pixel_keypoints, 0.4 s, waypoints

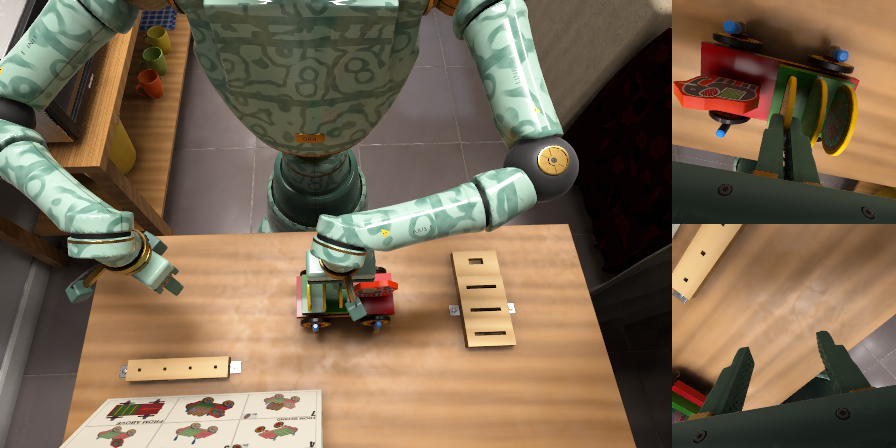R -316 99 738, 0 41 91, -85 -48 21, 60. L 8 109 763, 0 41 91, -100 4 -2, 4. Base. Camera 885, 1 -42 -91

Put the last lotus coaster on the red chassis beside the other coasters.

R296546500343597500309563500 L504557512499588510507587510 B500500500
